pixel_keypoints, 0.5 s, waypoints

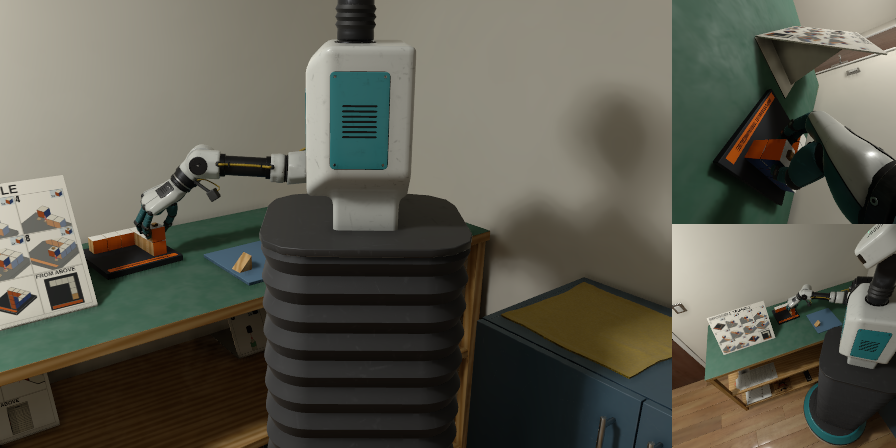R -460 16 1679, -31 73 61, -75 20 -63, 31, tips 15 23 124, 24 69 126, 7 69 126, -10 43 56, -22 41 51. Base. Camera 639, 1 -95 -32

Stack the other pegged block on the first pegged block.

R327456501330506502310513499t500498500i500502500m500502500r500500500l500500500 B500500500
